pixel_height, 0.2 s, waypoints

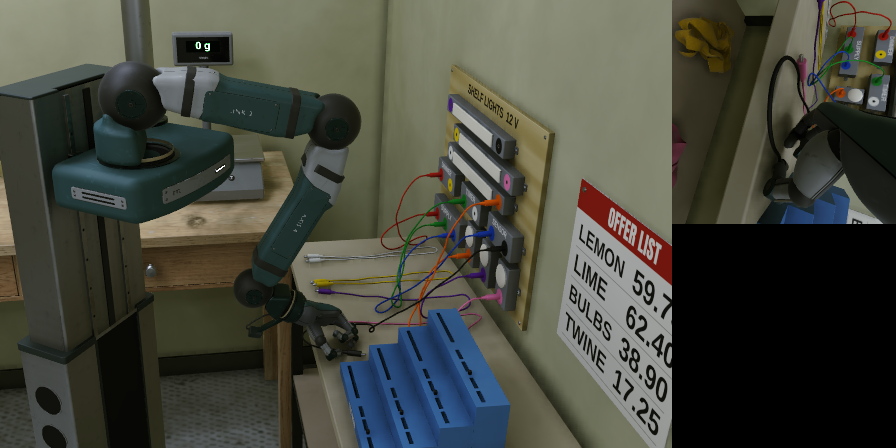R 44 853 1284, 62 64 -45, 59 0 81, 14, tips 17 27 106, 17 68 107, 6 43 74. Base. Camera 854, 1 41 91, 100 -2 0

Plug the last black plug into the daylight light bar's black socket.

R348352002500501500503t500498501i499502501m500500500 B500500500
